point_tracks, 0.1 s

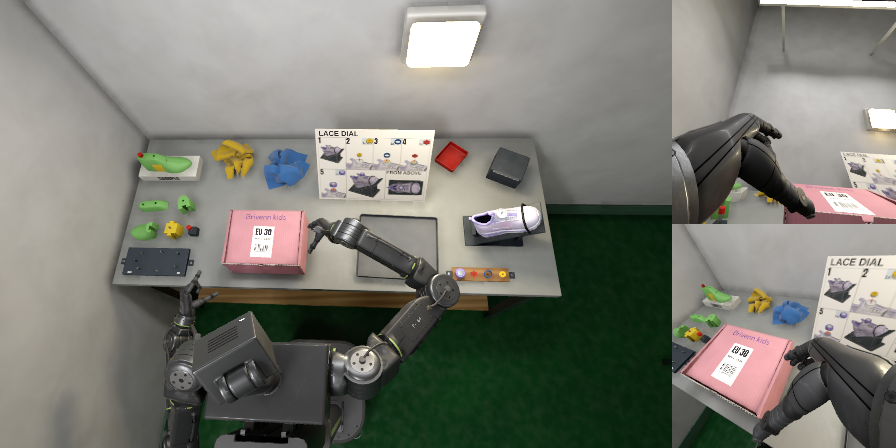R -80 45 1205, -60 54 58, -3 -74 67, 81, tips 13 -11 103, 18 89 104, 3 89 105, -11 90 102, -23 88 86. L -416 192 1227, 66 -61 44, 41 78 47, 60, tips 12 10 103, 13 -88 104, 6 -37 62, -8 -34 55, -18 -33 50. Base. Camera 1389, -7 -37 -93
0: (332.5, 216.1, 1.135)
1: (309.5, 249.7, 1.172)
2: (310.1, 225.3, 1.239)
3: (0.013, -0.011, 0.103)
4: (0.018, 0.089, 0.104)
5: (0.003, 0.089, 0.105)
6: (-0.011, 0.090, 0.102)
7: (-0.023, 0.088, 0.086)
10: (174.7, 308.9, 1.174)
11: (213.1, 291.3, 1.246)
12: (199.1, 273.7, 1.208)
13: (0.012, 0.010, 0.103)
14: (0.013, -0.088, 0.104)
15: (0.006, -0.037, 0.062)
16: (-0.008, -0.034, 0.055)
17: (-0.018, -0.033, 0.050)
base: (0.000, 0.000, 0.000)

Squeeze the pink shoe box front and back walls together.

done
